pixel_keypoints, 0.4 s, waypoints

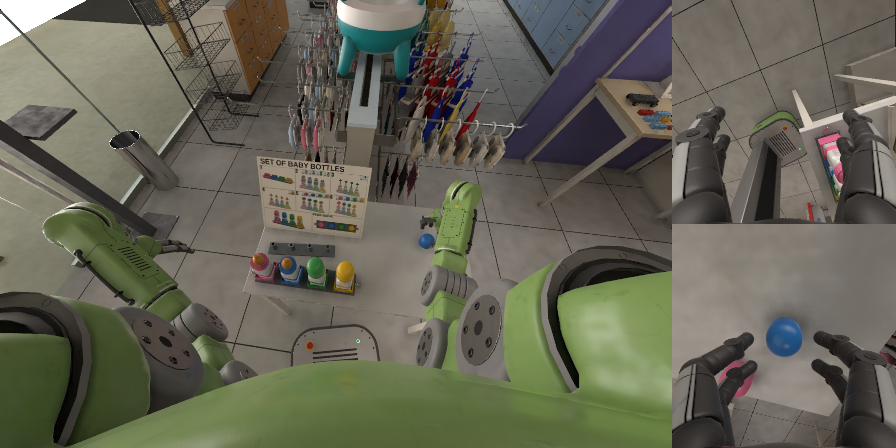R 372 42 872, 0 50 87, -23 -84 49, 66, tips 19 -41 147, 18 41 147, -18 41 146, -18 -41 146. L -496 129 655, 0 50 87, 49 -75 43, 126, tips 18 74 147, 18 -74 147, -18 -74 147, -18 74 147. Base. Camera 849, 0 -50 -87

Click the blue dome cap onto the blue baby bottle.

R606492504598528507589504500t500502500i500498500m500498500r500502500 L299541500 B500500500
